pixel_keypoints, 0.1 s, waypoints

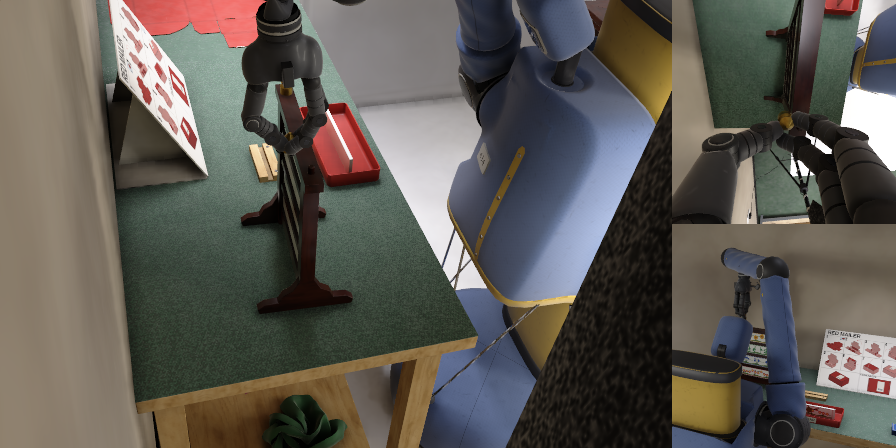R -71 -127 1105, 2 72 69, 97 -18 15, 0, tips 0 -12 175, 15 18 178, -15 1 174. Base. Camera 1010, 6 -74 -67

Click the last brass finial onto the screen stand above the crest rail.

R463269484463377484476373485t500512496i500482493m500497499 B500500501
